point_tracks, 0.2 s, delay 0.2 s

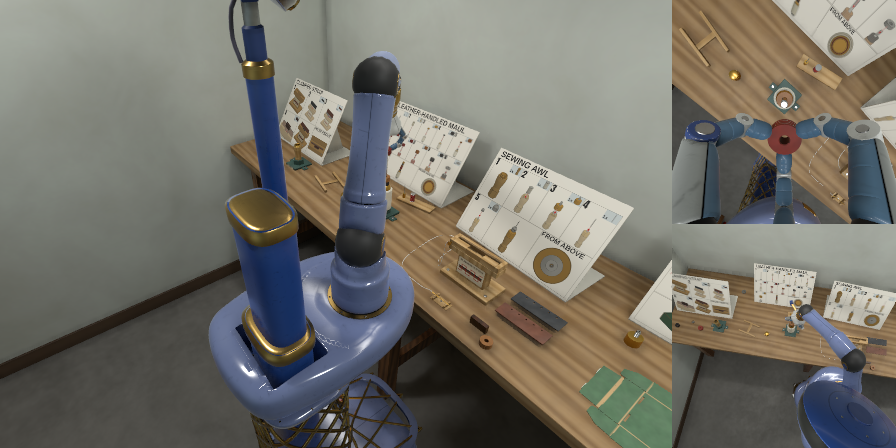R 163 -237 1302, 8 61 79, 74 49 -46, 30, tips 0 -23 131, 20 11 132, -20 11 132. Base. Camera 1659, -3 -80 -60
0: (385.8, 120.5, 1.208)
1: (378.9, 147.3, 1.314)
2: (391.1, 153.6, 1.291)
3: (0.000, -0.023, 0.131)
4: (0.020, 0.011, 0.132)
5: (-0.020, 0.011, 0.132)
base: (0.000, 0.000, 0.000)

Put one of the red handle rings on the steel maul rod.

0: (387.5, 117.9, 1.229)
1: (381.1, 147.2, 1.327)
2: (389.7, 151.4, 1.310)
3: (0.000, -0.018, 0.128)
4: (0.012, 0.007, 0.128)
5: (-0.011, 0.007, 0.126)
